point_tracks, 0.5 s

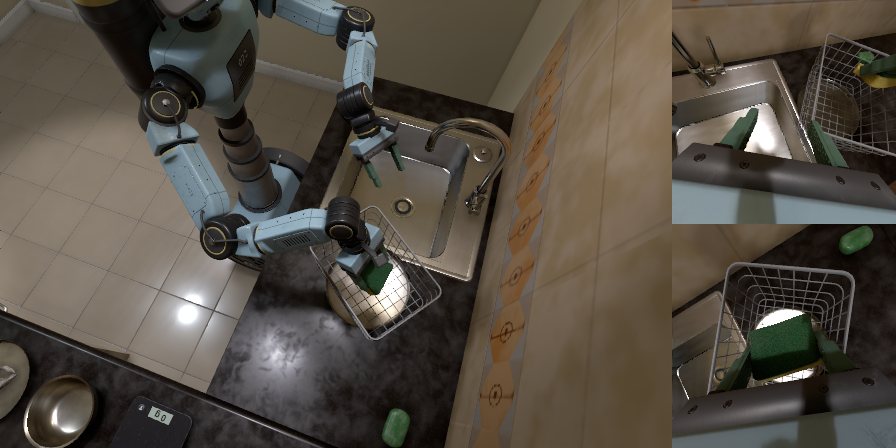R 90 114 924, 37 60 71, -59 74 -32, 79. L 138 -130 1006, 44 79 42, -78 57 -26, 70. Camera 1905, 0 -41 -91
0: (356.1, 242.5, 0.839)
1: (383.9, 254.8, 0.940)
2: (360.8, 287.0, 0.909)
10: (369.2, 132.6, 0.956)
11: (375.0, 182.8, 0.995)
12: (400.4, 164.2, 1.018)

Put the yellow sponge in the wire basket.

0: (363.1, 252.5, 0.935)
1: (386.2, 262.3, 1.038)
2: (365.8, 290.9, 1.008)
10: (369.3, 132.6, 0.956)
11: (375.1, 182.8, 0.995)
12: (400.5, 164.3, 1.018)
